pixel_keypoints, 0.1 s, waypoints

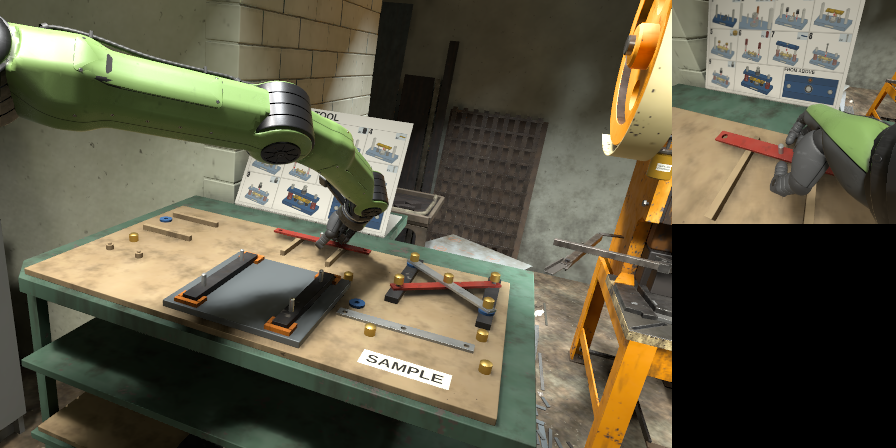R -29 42 1081, -58 70 42, 34 -27 90, 18, tips 17 24 107, 17 70 108, 7 44 75, -10 41 66. Base. Camera 427, 10 -94 -34

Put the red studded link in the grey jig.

R518469499484530503489524497t500505500i500495500m500500500r500500500 B500500500
